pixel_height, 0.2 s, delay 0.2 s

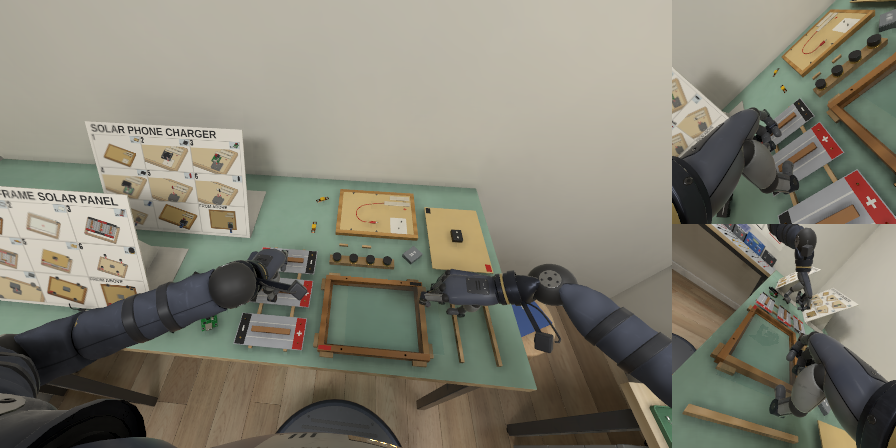R 224 614 242, -31 95 6, -93 -31 18, 26, tips 16 19 107, 16 75 108, 6 44 75, -10 40 66, -21 39 59. L -133 611 308, 1 100 1, -16 2 -99, 26, tips 16 -18 106, 16 -75 107, 6 -43 74, -10 -40 66, -21 -39 60. Base. Camera 678, 0 79 62, 100 0 0

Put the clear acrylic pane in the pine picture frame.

R435308063500500500499t500500500i500501500m500500500r500500500l500500500 L274279067498493501501t500500500i500500500m500500500r500500500l499500500 B500500500
